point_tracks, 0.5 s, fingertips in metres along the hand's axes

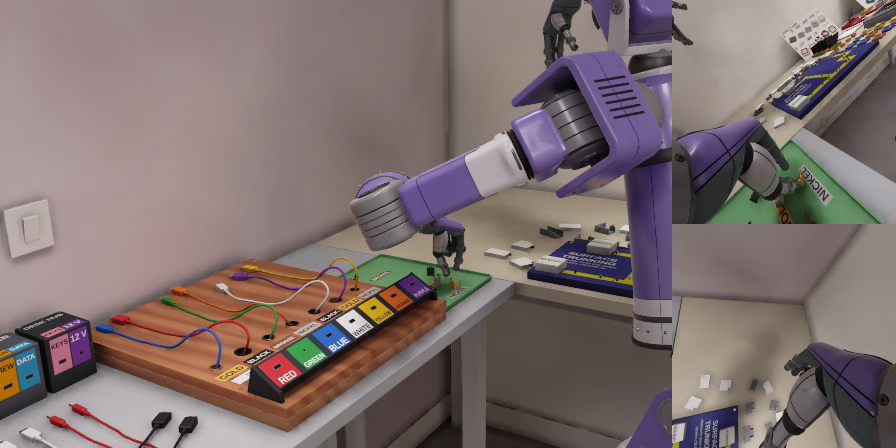R 529 -391 1909, 14 97 -19, -19 21 96, 96, tips 15 -12 123, 21 106 124, 4 106 125, -13 107 122. L 239 90 1696, 16 92 37, -77 34 -53, 5, tips 16 -33 125, 16 -61 126, 6 -43 74, -10 -40 66. Base. Camera 645, -5 -96 -29
0: (551.5, 8.5, 1.932)
1: (572.8, 45.4, 1.853)
2: (550.0, 65.7, 1.964)
3 thumb: (0.015, -0.012, 0.123)
4 index: (0.021, 0.106, 0.124)
5 middle: (0.004, 0.106, 0.125)
6 ring: (-0.013, 0.107, 0.122)
10: (443.9, 213.0, 1.652)
11: (446.0, 268.4, 1.689)
12: (454.3, 264.0, 1.702)
13 thumb: (0.016, -0.033, 0.125)
14 index: (0.016, -0.061, 0.126)
15 middle: (0.006, -0.043, 0.074)
16 ring: (-0.010, -0.040, 0.066)
base: (0.000, 0.000, 0.000)

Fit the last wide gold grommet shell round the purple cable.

0: (551.5, 8.6, 1.932)
1: (572.8, 45.4, 1.853)
2: (550.0, 65.8, 1.964)
10: (443.8, 224.2, 1.658)
11: (445.9, 279.2, 1.695)
12: (454.1, 274.7, 1.708)
14 index: (0.016, -0.062, 0.126)
15 middle: (0.006, -0.044, 0.074)
